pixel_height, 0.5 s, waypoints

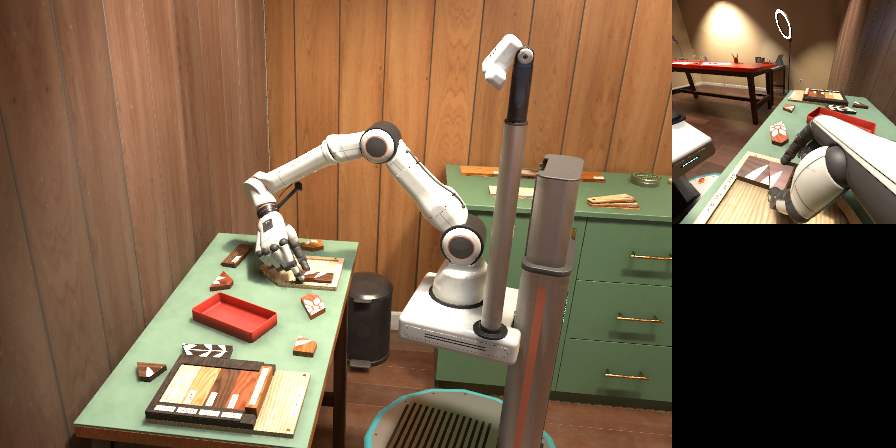R -88 841 1598, 54 83 -16, -15 -9 -99, 26, tips 21 35 176, 21 100 178, 9 64 89, -14 61 80, -31 59 72. Base. Camera 874, 0 40 92, 100 -1 0

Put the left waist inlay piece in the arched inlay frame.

R303270033500500499486t500503500i500497500m500499501r500500500l501500500
